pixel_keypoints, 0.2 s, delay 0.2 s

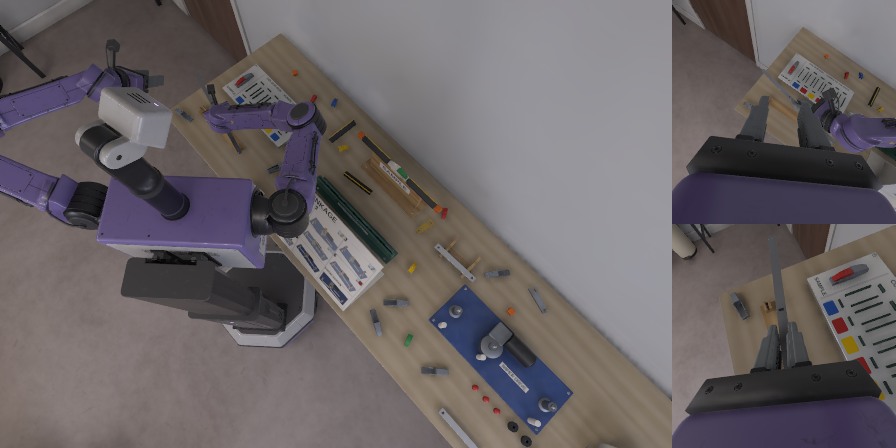R -442 -421 1405, -36 -39 85, 87 -48 14, 14. L -552 -440 1144, 27 -40 87, 93 35 -13, 42. Base. Camera 2102, -1 -31 -95

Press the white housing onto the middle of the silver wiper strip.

R384313443387304451392303448 L303310536343318528329302532 B500500500
